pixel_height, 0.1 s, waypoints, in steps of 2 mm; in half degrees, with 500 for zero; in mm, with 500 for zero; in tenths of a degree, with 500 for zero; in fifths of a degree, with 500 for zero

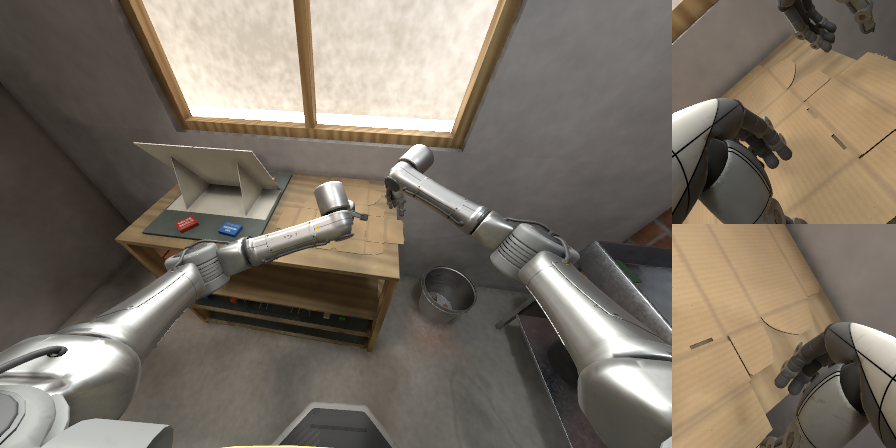R 223 546 626, 19 96 -19, -22 24 95, 50, tips 13 18 134, 25 83 135, 7 85 135, -11 89 131. L 34 557 536, 0 100 -1, -28 -1 -96, 59, tips 12 -13 134, 25 -88 135, 6 -89 135, -11 -92 131. Base. Head 3 45. Camera 1395, 0 71 71, 100 0 0

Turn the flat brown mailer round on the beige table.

R394214409499501501508t499496500i500505500m500502500r500500500 L345234403501501500503t500502500i500497500m500499500r500500500 B500500500 E498500
